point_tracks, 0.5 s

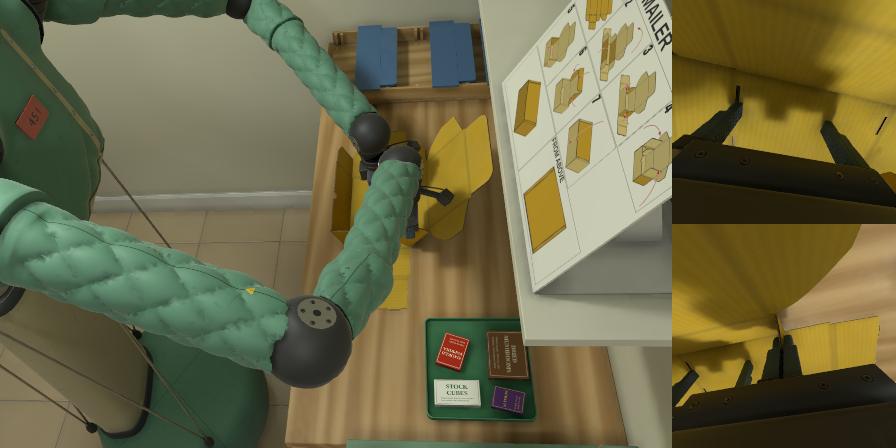R 162 16 1353, 18 60 78, -6 80 -60, 2. L 123 -69 1482, 24 59 77, -7 80 -60, 110. Base. Camera 1161, -12 -60 -79
0: (404.0, 195.8, 1.259)
1: (408.9, 226.4, 1.360)
2: (409.0, 234.6, 1.347)
10: (377.0, 160.5, 1.390)
11: (385.7, 215.7, 1.443)
12: (386.9, 173.8, 1.521)
base: (0.000, 0.000, 0.000)

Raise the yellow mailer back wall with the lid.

0: (373.0, 201.6, 1.280)
1: (397.9, 228.7, 1.367)
2: (398.0, 236.2, 1.355)
10: (376.8, 164.8, 1.402)
11: (385.8, 219.2, 1.456)
12: (386.5, 177.3, 1.533)
